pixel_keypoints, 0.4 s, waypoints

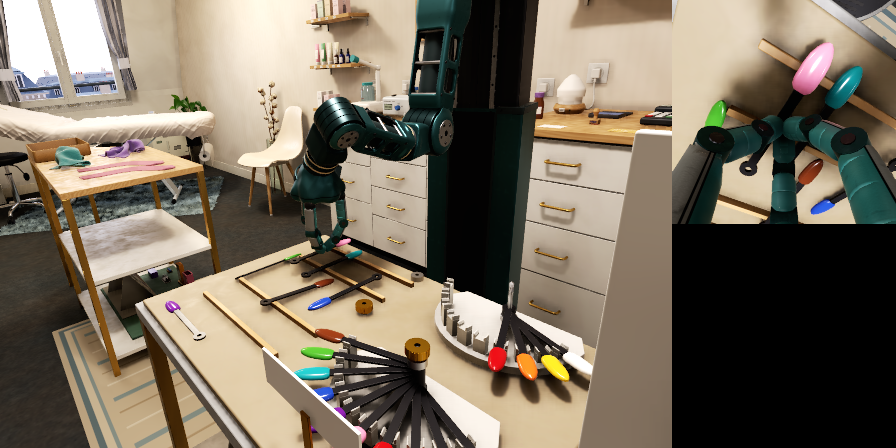R -26 39 820, 6 93 36, 63 24 -74, 0, tips 0 -9 153, 7 4 152, -6 4 152. Base. Camera 377, -6 -93 -35

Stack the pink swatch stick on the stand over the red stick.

R490417457474516429482520427t500510495i490494493m511493493 B500500500
